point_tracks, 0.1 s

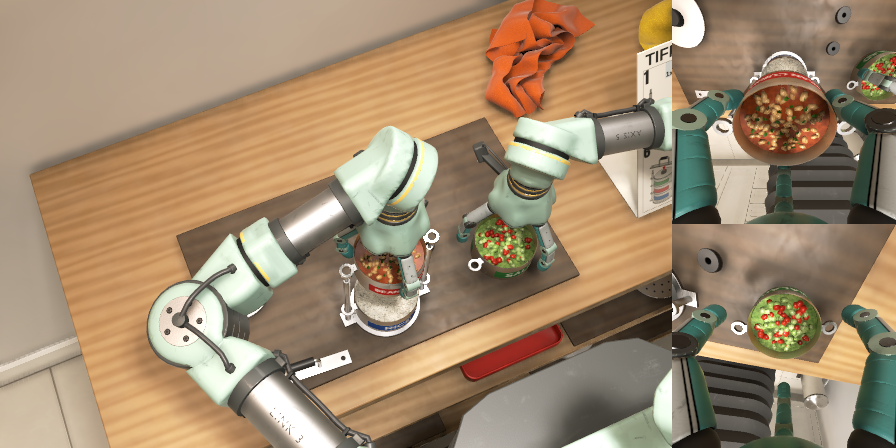R 267 8 1218, 3 44 90, 99 -13 3, 129, tips 0 -73 147, 63 36 147, -63 36 146. L 72 42 1086, 2 43 90, 61 -72 33, 94, tips 0 56 147, 47 -27 147, -48 -28 147. Base. Camera 1205, -3 -43 -90
0: (523.4, 191.2, 1.110)
1: (461.0, 234.5, 1.216)
2: (556.5, 221.7, 1.221)
3: (0.000, -0.073, 0.147)
4: (0.063, 0.036, 0.147)
5: (-0.063, 0.036, 0.146)
10: (391.4, 214.8, 0.978)
11: (411.8, 223.5, 1.105)
12: (363.0, 284.9, 1.067)
13: (0.000, 0.056, 0.147)
14: (0.047, -0.027, 0.147)
15: (-0.048, -0.028, 0.147)
base: (0.000, 0.000, 0.000)

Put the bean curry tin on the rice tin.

0: (523.4, 191.2, 1.110)
1: (460.9, 234.6, 1.216)
2: (556.7, 221.8, 1.221)
5: (-0.063, 0.037, 0.146)
10: (390.2, 223.1, 0.999)
11: (407.4, 234.5, 1.123)
12: (365.7, 287.1, 1.090)
13: (0.000, 0.047, 0.147)
14: (0.034, -0.020, 0.146)
15: (-0.036, -0.021, 0.146)
